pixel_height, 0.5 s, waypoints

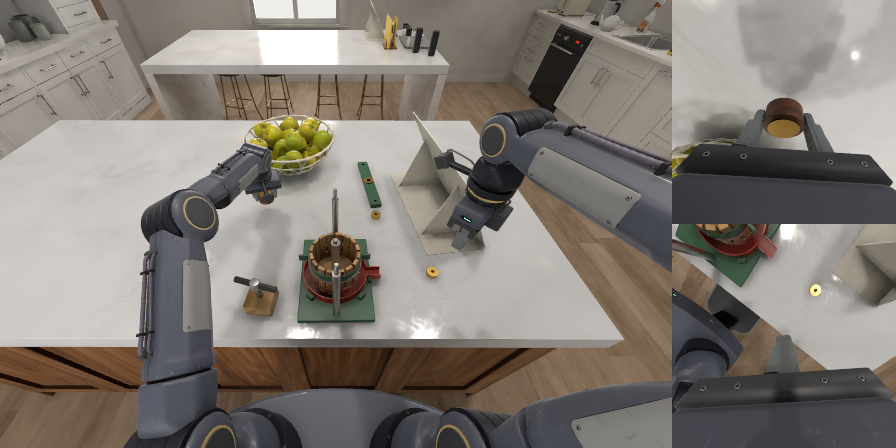R 241 409 330, -1 100 0, 70 1 71, 0. L -242 611 698, -12 92 37, -95 0 -30, 51. Base. Head 0 47. Camera 682, 0 73 68, 100 0 0

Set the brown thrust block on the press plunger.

R459241274 L260163210500500500490 B500500500 E500500
